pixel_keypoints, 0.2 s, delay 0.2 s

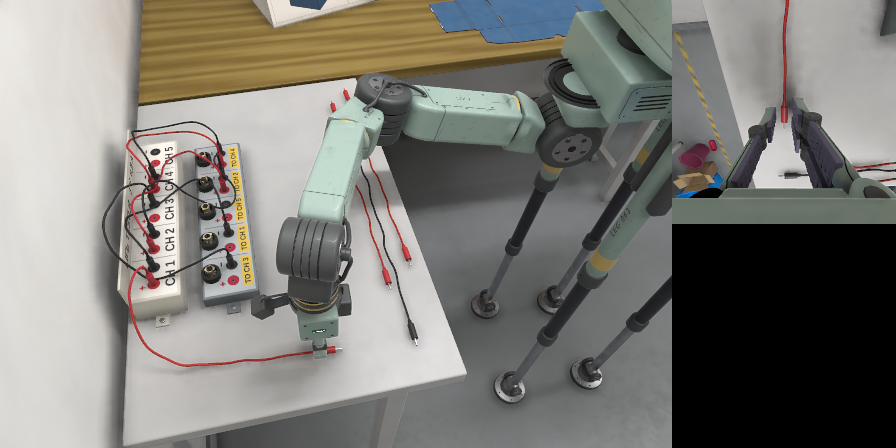R -27 178 781, 1 61 79, -13 -79 60, 20. Base. Camera 772, 0 -61 -79

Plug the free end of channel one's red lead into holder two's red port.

R479625527483698523480663523 B500500500
